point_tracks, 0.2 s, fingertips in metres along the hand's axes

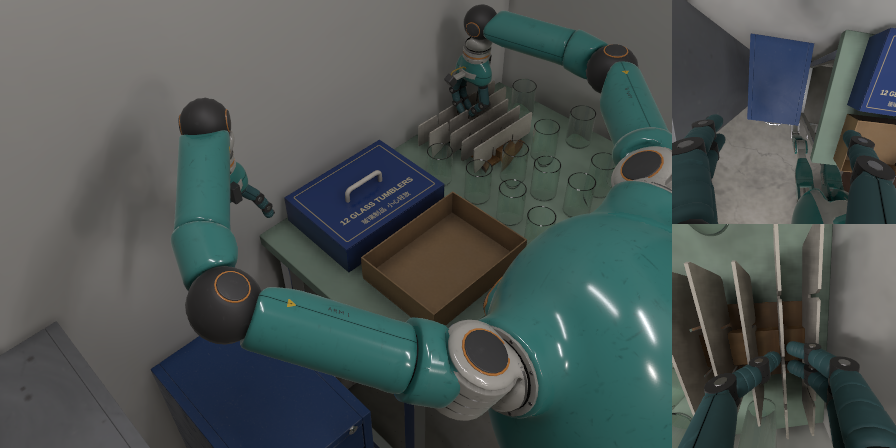R 309 -270 1758, 2 65 76, -63 -58 52, 6, tips 0 -12 146, 12 11 147, -12 11 147. L -168 18 1248, 8 69 72, 70 -55 45, 126, tips 0 75 145, 12 -74 147, -12 -74 147. Base. Camera 1968, -8 -69 -72
0: (473.7, 65.4, 1.667)
1: (471.8, 110.0, 1.751)
2: (463.7, 104.4, 1.765)
3 thumb: (0.000, -0.012, 0.146)
4 index: (0.012, 0.011, 0.147)
5 middle: (-0.012, 0.011, 0.147)
10: (219.4, 180.5, 1.162)
11: (266.2, 209.8, 1.281)
12: (198.6, 258.9, 1.215)
13 thumb: (0.000, 0.075, 0.145)
14 index: (0.012, -0.074, 0.147)
15 middle: (-0.012, -0.074, 0.147)
base: (0.000, 0.000, 0.000)

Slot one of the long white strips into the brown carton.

0: (473.6, 68.5, 1.673)
1: (470.7, 112.1, 1.758)
2: (464.4, 107.8, 1.769)
3 thumb: (0.000, -0.007, 0.146)
4 index: (0.012, 0.005, 0.147)
5 middle: (-0.012, 0.005, 0.147)
10: (219.3, 180.6, 1.162)
11: (266.1, 209.9, 1.281)
12: (198.5, 258.9, 1.215)
